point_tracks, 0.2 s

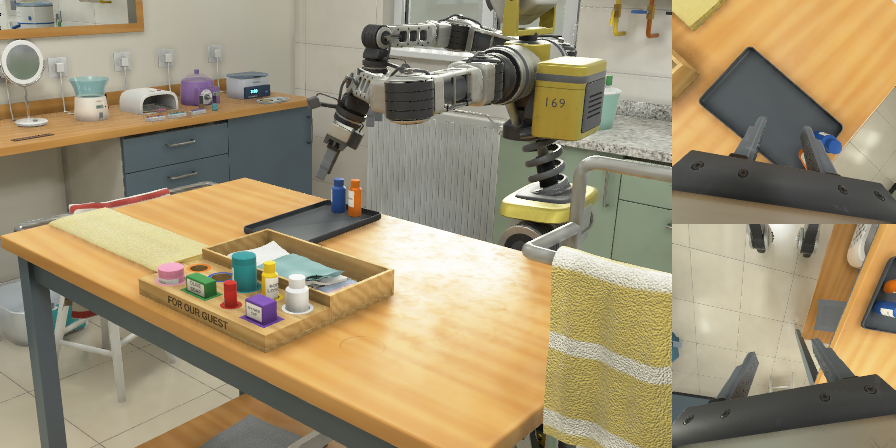R 100 -272 2046, -1 95 30, -29 29 -91, 75. L -25 -118 1750, -40 85 35, 20 -29 93, 48. Base. Camera 553, 1 -95 -31
0: (374.7, 71.5, 2.010)
1: (377.9, 115.2, 2.089)
2: (368.9, 121.3, 2.003)
10: (345.6, 121.6, 1.708)
11: (327.0, 166.3, 1.782)
12: (320.3, 173.4, 1.718)
base: (0.000, 0.000, 0.000)

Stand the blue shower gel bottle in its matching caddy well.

0: (374.7, 71.5, 2.010)
1: (377.9, 115.3, 2.089)
2: (368.9, 121.3, 2.003)
10: (349.1, 119.3, 1.740)
11: (333.2, 162.6, 1.819)
12: (323.3, 169.4, 1.758)
